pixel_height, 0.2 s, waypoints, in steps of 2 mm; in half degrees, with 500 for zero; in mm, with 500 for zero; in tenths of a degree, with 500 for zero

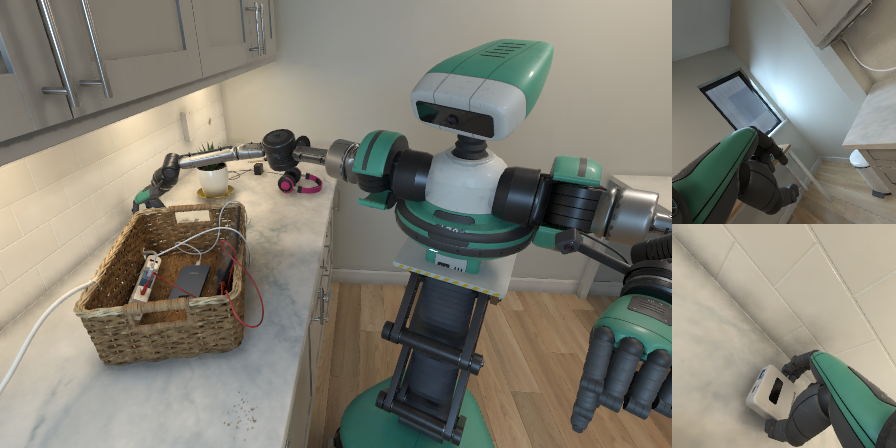R -586 560 1079, -1 98 19, -100 -2 3, 54, tips 15 11 125, 23 80 125, 6 80 125, -10 41 58, -21 41 52. L 243 330 235, -40 82 -41, 58 57 58, 17, tips 15 -24 125, 15 -69 125, 6 -44 74, -10 -40 66, -22 -39 59. Base. Camera 1494, 0 47 88, 100 -1 0

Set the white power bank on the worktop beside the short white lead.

R152214476500500500485t502532493i499481497m500484496r500501499l500500500 L583413582499501499501t500500500i500500500m500500500r500500500l500500500 B500500500
